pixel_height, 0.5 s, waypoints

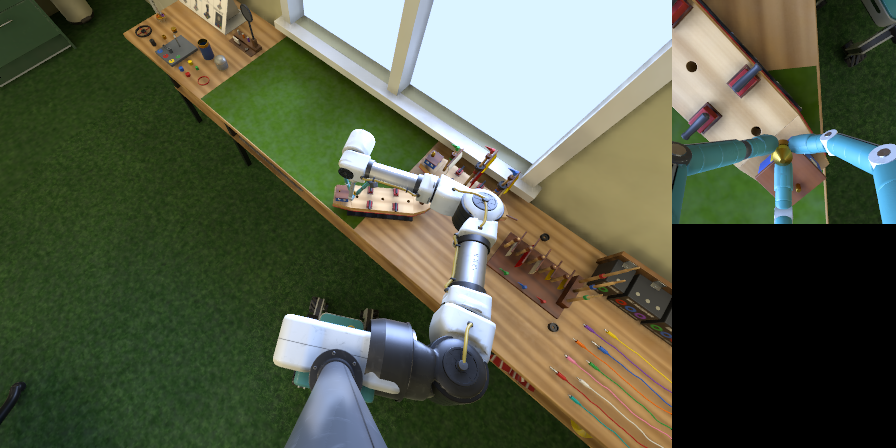R 64 1026 521, 0 100 -2, -98 -1 -20, 10, tips 0 -12 199, 9 6 199, -10 6 199. Base. Camera 1194, 0 93 36, 100 0 0

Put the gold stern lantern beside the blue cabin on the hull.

R338186148501500501490t500502499i499498499m502498499 B500500500
